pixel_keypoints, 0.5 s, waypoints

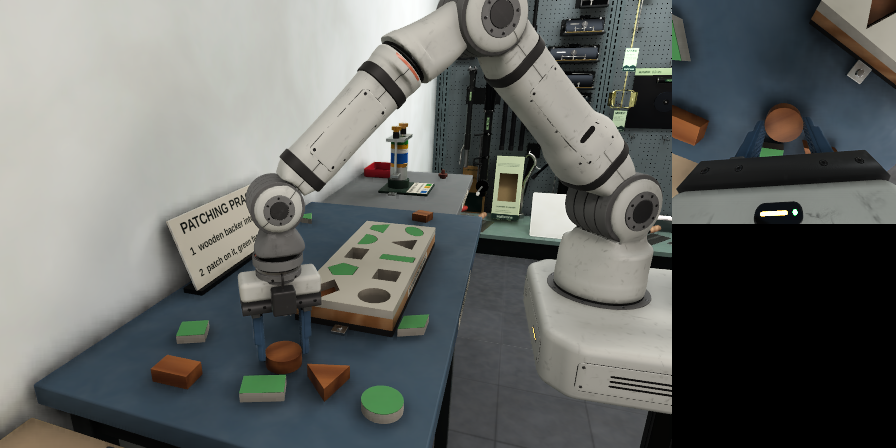R -79 184 693, 2 95 32, 96 -10 25, 54. Base. Camera 420, -1 -95 -32

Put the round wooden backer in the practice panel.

R473498523453613523498604521 B500500500
